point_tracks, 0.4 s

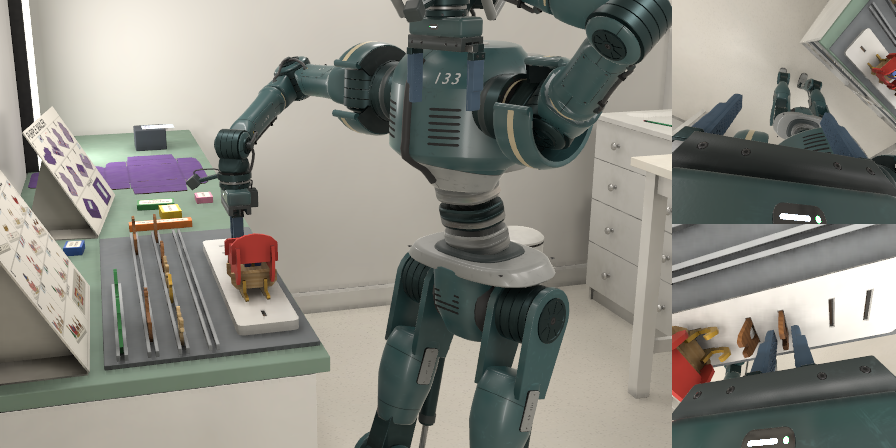R -206 39 1874, 1 96 28, -26 -26 93, 22. L 162 -190 1352, 1 96 28, -62 -21 75, 110. Base. Camera 620, -1 -96 -27
0: (234.1, 185.8, 1.841)
1: (238.1, 244.5, 1.855)
2: (235.1, 238.9, 1.893)
10: (444.4, 15.6, 1.318)
11: (412.8, 92.8, 1.400)
12: (474.5, 101.8, 1.303)
base: (0.000, 0.000, 0.000)

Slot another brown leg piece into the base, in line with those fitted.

0: (228.3, 165.6, 1.830)
1: (231.3, 224.7, 1.843)
2: (230.4, 219.4, 1.883)
